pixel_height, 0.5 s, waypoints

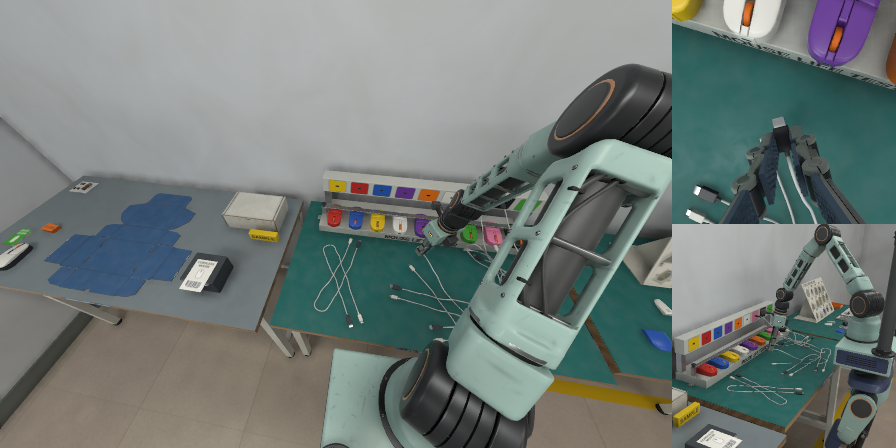R 318 682 461, -7 98 17, 92 0 39, 15. Base. Camera 771, 0 76 65, 100 0 0

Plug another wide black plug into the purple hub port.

R414218176499544500494 B500500500
